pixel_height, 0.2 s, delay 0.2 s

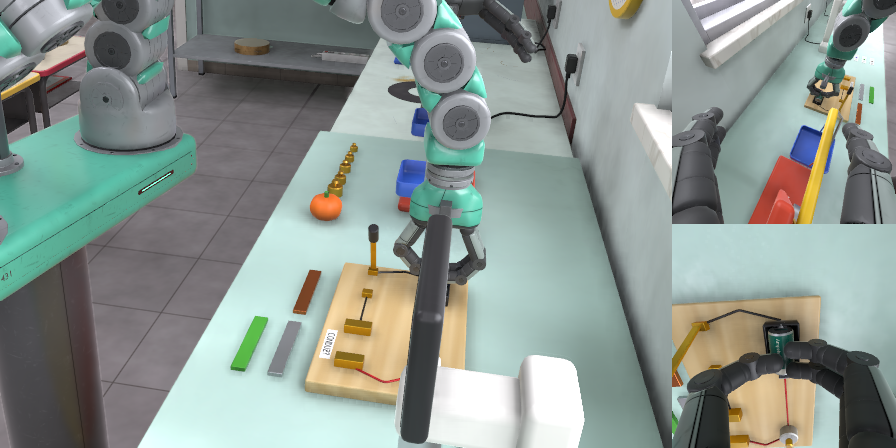R 164 533 892, 1 100 0, 98 -1 -18, 1, tips 0 -9 125, 12 8 127, -12 9 128. L 244 291 1186, 20 58 -79, -97 2 -23, 126, tips 0 75 145, 12 -74 147, -12 -74 147. Camera 574, 2 45 89, 100 -5 0

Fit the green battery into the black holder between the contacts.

R434282035500500501504t500497505i500502504m500501503 L482050283
